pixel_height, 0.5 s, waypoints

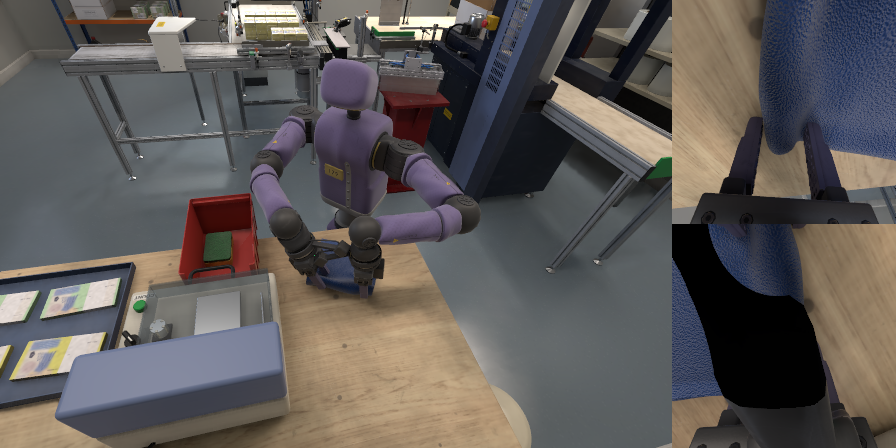R -4 627 453, 44 89 -9, -20 0 -98, 32. L 97 629 433, 11 99 -2, 20 0 98, 33. Camera 661, 3 70 71, 100 -5 0

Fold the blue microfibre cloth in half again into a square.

R320271066500500500535 L366279064500500500535
